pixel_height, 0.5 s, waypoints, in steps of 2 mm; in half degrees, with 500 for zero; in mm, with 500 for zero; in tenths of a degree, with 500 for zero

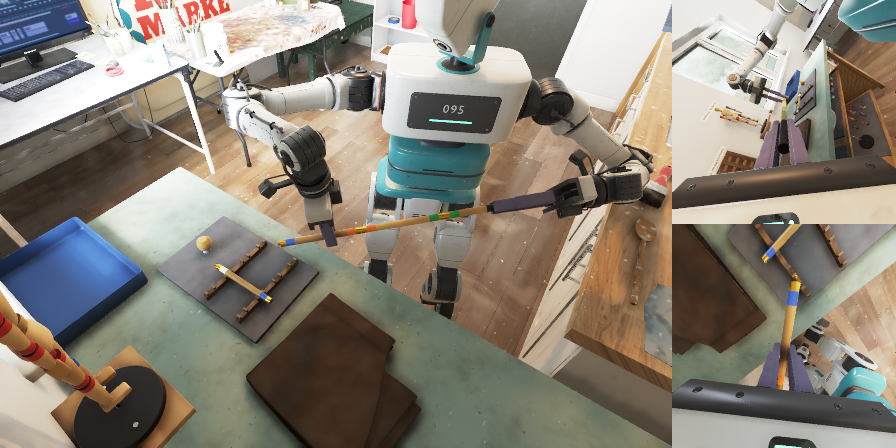R -18 613 539, 16 98 10, -9 -9 99, 14. L 341 551 567, -99 14 -7, 8 83 56, 14. Base. Camera 1612, -1 73 69, 100 1 0

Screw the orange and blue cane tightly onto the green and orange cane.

R330236499506500500495 L497206531454506498486
